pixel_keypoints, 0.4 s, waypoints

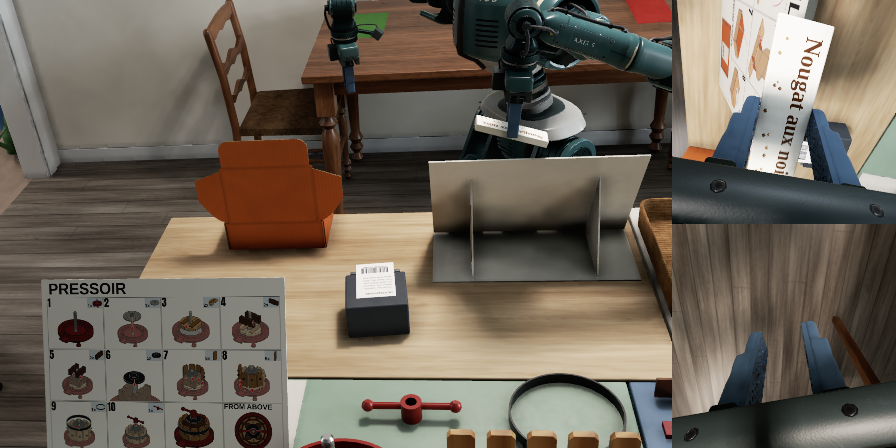R 35 -361 2122, 9 84 53, 17 51 -84, 30. L 335 -187 1548, 2 83 55, -13 55 -82, 39. Base. Camera 1021, -9 -85 -52

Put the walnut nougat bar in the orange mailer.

R508226500 L644258567638351563647338554 B500500500
